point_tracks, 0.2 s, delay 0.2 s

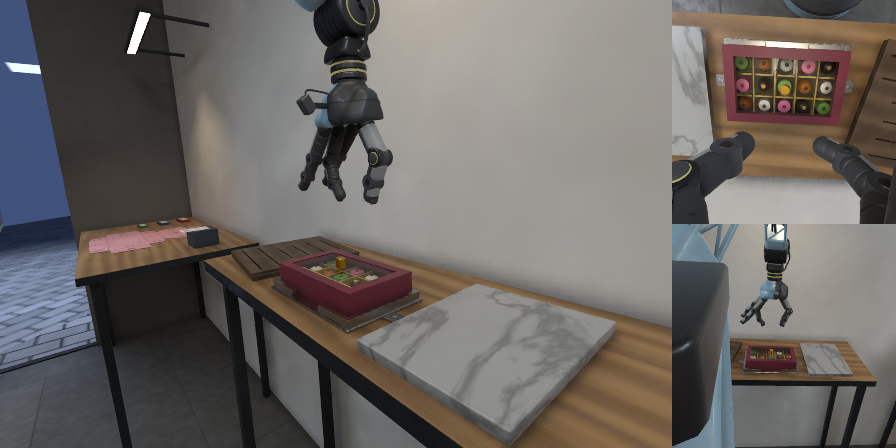R 32 -61 583, 6 98 18, -59 -12 80, 60, tips 0 -42 176, 30 121 161, 0 41 178, -30 125 157. Camera 232, -6 -98 -18
0: (349.8, 117.4, 0.560)
1: (368.4, 189.1, 0.551)
2: (339.5, 187.7, 0.614)
3: (0.000, -0.042, 0.176)
4: (0.030, 0.121, 0.161)
5: (0.000, 0.041, 0.178)
6: (-0.030, 0.125, 0.157)

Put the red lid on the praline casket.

0: (350.3, 116.3, 0.561)
1: (369.0, 188.0, 0.551)
2: (339.8, 186.7, 0.615)
4: (0.030, 0.122, 0.159)
6: (-0.030, 0.124, 0.158)
